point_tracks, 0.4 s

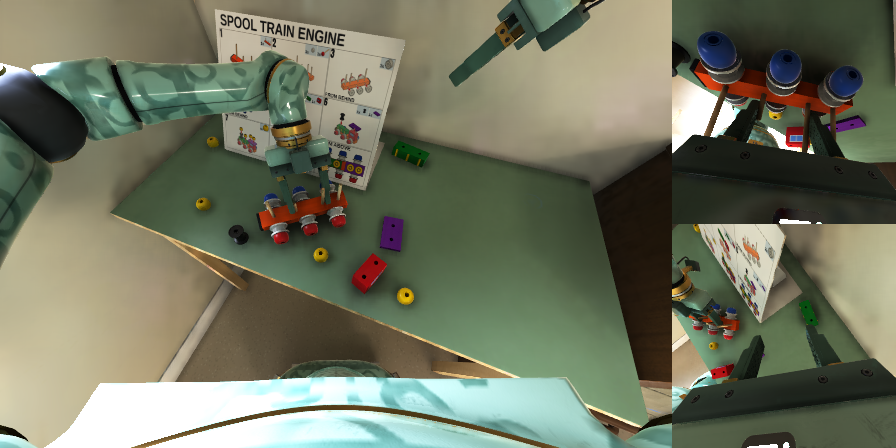R 207 -241 343, -36 14 92, 70 -61 37, 58. L -56 -46 465, 15 84 53, 95 -27 16, 66. Base. Camera 447, 0 -51 -86
0: (576.0, -25.1, 0.233)
1: (457.4, 75.3, 0.329)
2: (481.7, 57.2, 0.358)
10: (293.9, 141.7, 0.402)
11: (327.8, 195.9, 0.472)
12: (287.9, 206.4, 0.458)
base: (0.000, 0.000, 0.000)

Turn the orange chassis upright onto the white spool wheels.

0: (576.1, -25.2, 0.233)
1: (457.3, 75.2, 0.329)
2: (481.7, 57.2, 0.358)
10: (286.2, 147.3, 0.425)
11: (325.1, 196.6, 0.481)
12: (293.1, 211.6, 0.462)
